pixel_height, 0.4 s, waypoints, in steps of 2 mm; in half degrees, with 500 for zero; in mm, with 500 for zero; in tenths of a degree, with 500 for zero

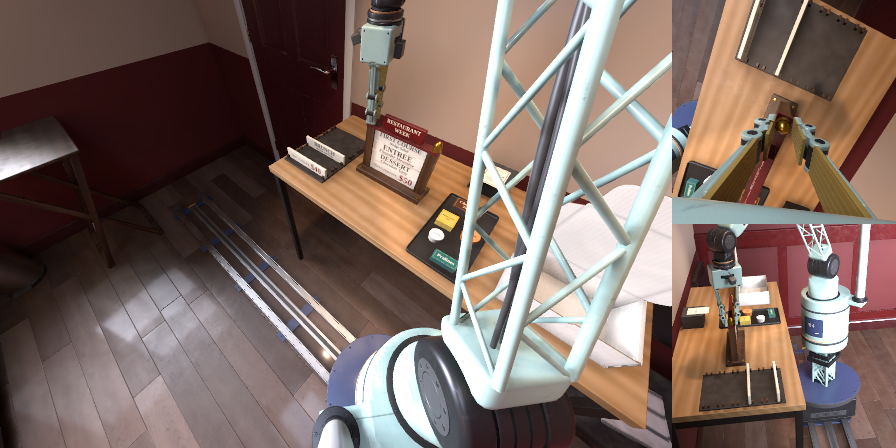R 129 395 754, 2 100 -1, 44 0 90, 30. Base. Camera 1475, 0 81 59, 100 0 0

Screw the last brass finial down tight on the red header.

R367112540501500502500 B500500500
